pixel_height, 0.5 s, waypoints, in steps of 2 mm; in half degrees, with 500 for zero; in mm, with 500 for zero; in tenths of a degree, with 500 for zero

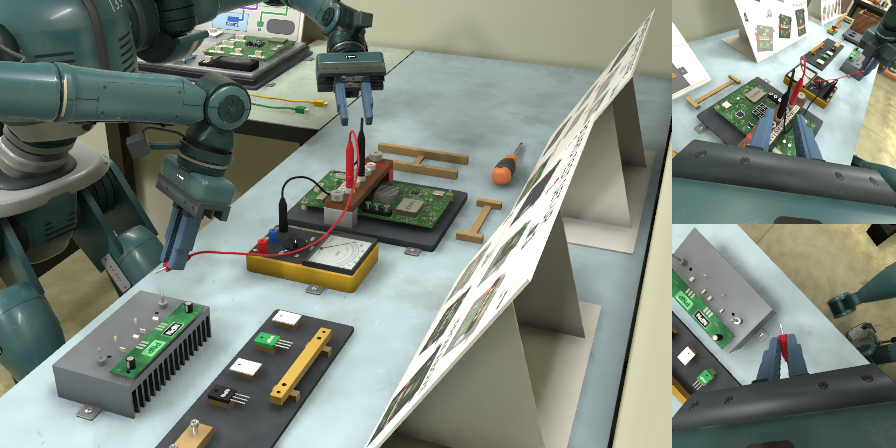R -208 543 967, -31 92 -23, -59 0 81, 11. L 33 476 1309, 9 50 -86, -99 0 -11, 28. Base. Camera 1413, 0 46 89, 100 0 0

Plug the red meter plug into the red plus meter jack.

R212199466545499440489 L356115468 B500500500
